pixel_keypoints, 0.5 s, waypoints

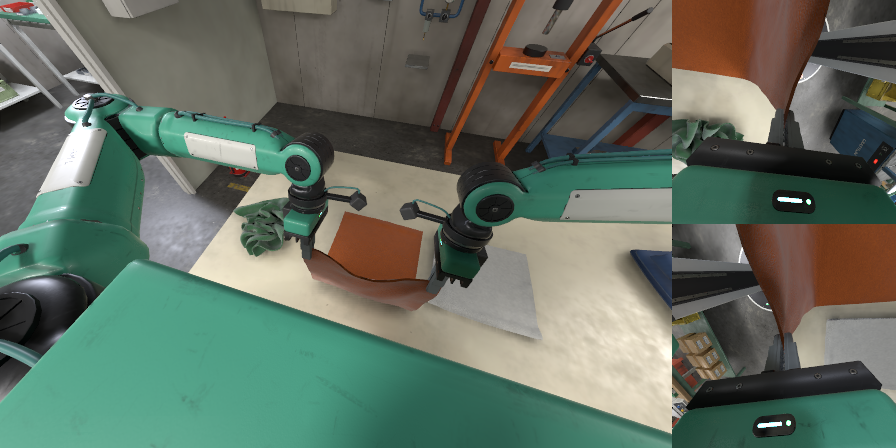R 191 120 440, -9 78 62, 29 -58 76, 3. L -61 60 486, -8 79 61, -28 57 -77, 3. Base. Head 17 54. Camera 1491, 0 -58 -82

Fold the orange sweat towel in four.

R622523499596598494595581504 L471470500469546495474533505 B500500500 E498500
